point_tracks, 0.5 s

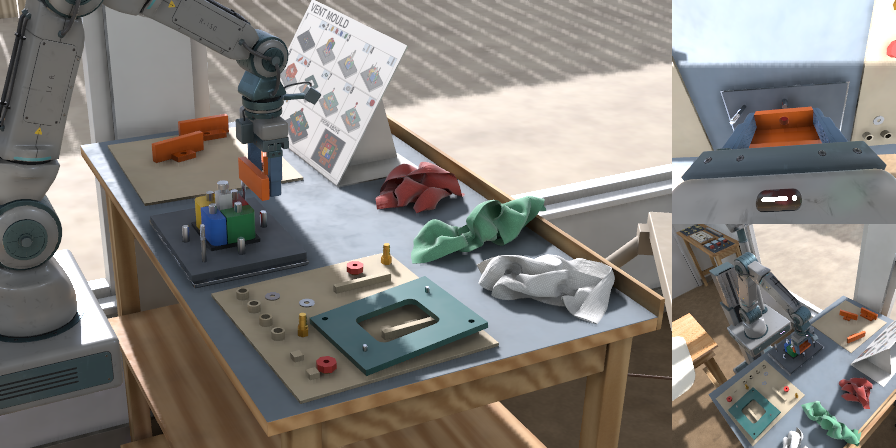R -122 -76 1838, 0 90 43, 42 39 -82, 79. Base. Camera 1674, 0 -90 -43
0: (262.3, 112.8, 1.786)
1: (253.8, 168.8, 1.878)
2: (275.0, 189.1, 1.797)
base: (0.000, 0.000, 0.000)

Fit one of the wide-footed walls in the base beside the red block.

0: (263.2, 127.6, 1.797)
1: (255.8, 183.6, 1.884)
2: (274.4, 202.3, 1.811)
